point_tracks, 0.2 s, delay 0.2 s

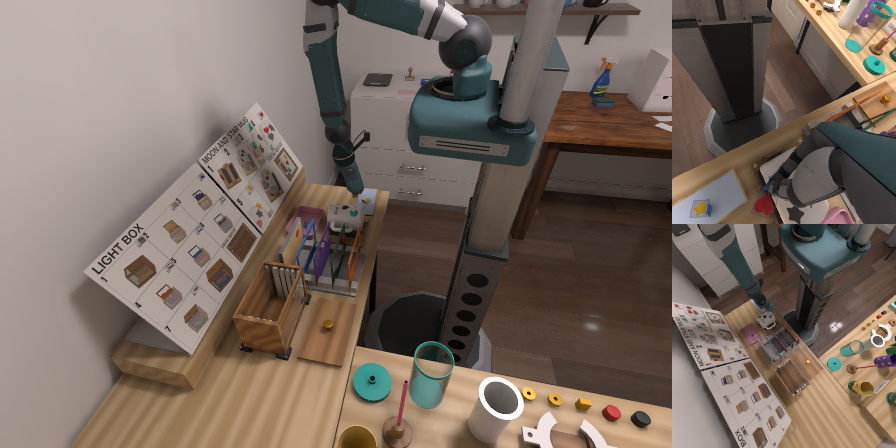R 69 -112 1187, 10 26 96, 25 93 -27, 0, tips 15 41 124, 17 51 125, 7 44 63. Base. Camera 849, -5 -76 -65
0: (353.7, 175.7, 1.072)
1: (354.8, 186.8, 1.190)
2: (356.4, 192.2, 1.185)
3: (0.015, 0.041, 0.124)
4: (0.017, 0.051, 0.125)
5: (0.007, 0.044, 0.063)
base: (0.000, 0.000, 0.000)

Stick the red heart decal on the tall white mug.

0: (362.2, 172.2, 1.066)
1: (353.1, 191.5, 1.174)
2: (357.8, 195.3, 1.169)
3: (0.017, 0.053, 0.120)
4: (0.019, 0.039, 0.121)
5: (0.007, 0.045, 0.063)
